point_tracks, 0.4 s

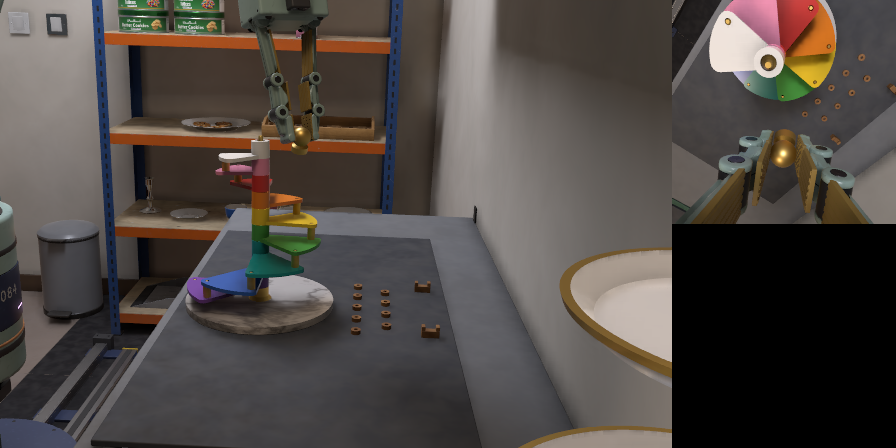R -59 -152 1164, 12 99 2, 87 -12 48, 27. Base. Camera 1293, 3 -96 -28
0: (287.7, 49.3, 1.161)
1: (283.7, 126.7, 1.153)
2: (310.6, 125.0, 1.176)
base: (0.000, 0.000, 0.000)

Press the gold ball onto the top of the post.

0: (238.7, 33.8, 1.215)
1: (258.5, 101.6, 1.196)
2: (268.0, 100.8, 1.211)
